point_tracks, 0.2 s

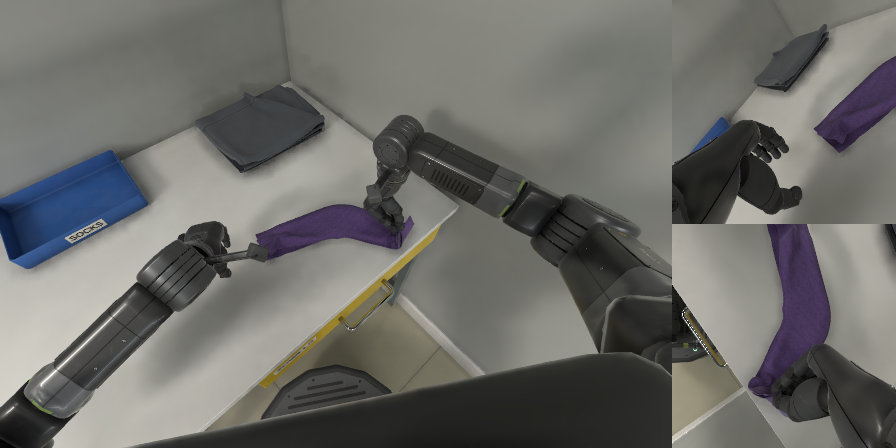R 135 4 705, 55 68 49, -70 4 72, 0, tips 14 37 125, 24 47 125, 3 49 126, -13 47 122, -27 49 109. L -222 67 625, -3 48 88, 26 85 -46, 48, tips 15 -15 125, 21 -79 125, 4 -78 125, -13 -79 121, -27 -81 109. Base. Head -10 56. Camera 1433, 0 -55 -83
0: (368.7, 185.9, 0.646)
1: (398.7, 224.8, 0.698)
2: (391.3, 225.1, 0.713)
3: (0.014, 0.037, 0.125)
4: (0.024, 0.047, 0.125)
5: (0.003, 0.049, 0.126)
6: (-0.013, 0.047, 0.122)
7: (-0.027, 0.049, 0.109)
10: (203.4, 229.0, 0.519)
11: (225.8, 272.4, 0.609)
12: (222.4, 241.8, 0.640)
13: (0.015, -0.015, 0.125)
14: (0.021, -0.079, 0.125)
15: (0.004, -0.078, 0.125)
16: (-0.013, -0.079, 0.121)
17: (-0.027, -0.081, 0.109)
base: (0.000, 0.000, 0.000)
head: (-0.173, 0.978)

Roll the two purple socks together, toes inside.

0: (357.0, 187.0, 0.667)
1: (392.3, 223.7, 0.707)
2: (385.7, 224.8, 0.722)
3: (0.017, 0.061, 0.116)
4: (0.020, 0.037, 0.120)
5: (0.005, 0.041, 0.122)
7: (-0.027, 0.050, 0.109)
10: (203.1, 229.1, 0.520)
11: (225.6, 272.4, 0.609)
12: (222.2, 241.8, 0.640)
14: (0.021, -0.078, 0.125)
15: (0.004, -0.077, 0.125)
